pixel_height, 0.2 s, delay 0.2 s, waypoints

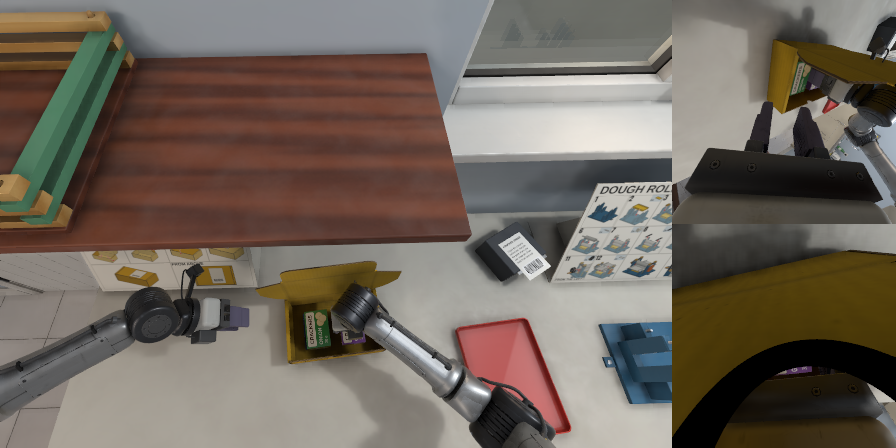R 38 804 134, 0 100 0, 99 0 12, 65. L -210 687 121, 64 77 8, 76 -64 10, 28. Base. Head 0 63. Camera 845, 0 89 45, 100 0 0

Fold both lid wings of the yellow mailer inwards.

R350321051500500500507 L237318159 B500500500 E497500
